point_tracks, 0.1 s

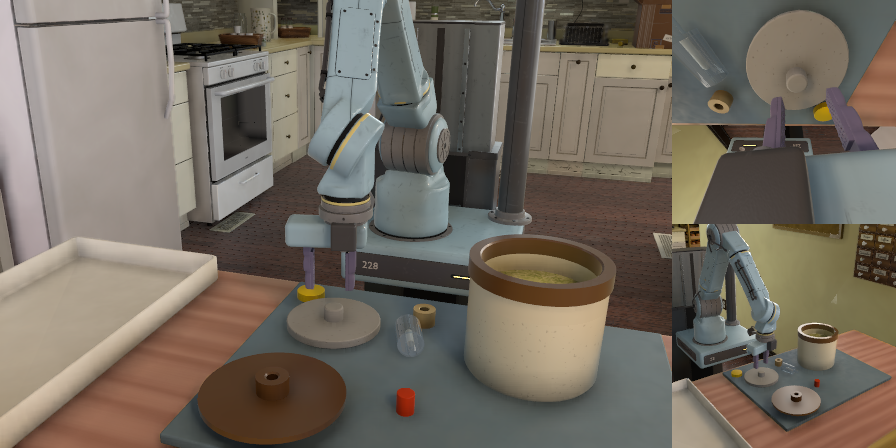R 13 76 873, 0 94 34, -100 -3 8, 42. Camera 1249, 0 -94 -34
0: (344.8, 194.4, 0.832)
1: (367.3, 280.0, 0.870)
2: (321.6, 278.3, 0.876)

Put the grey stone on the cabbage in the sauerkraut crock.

0: (344.7, 201.5, 0.836)
1: (367.1, 286.5, 0.874)
2: (321.6, 284.7, 0.879)
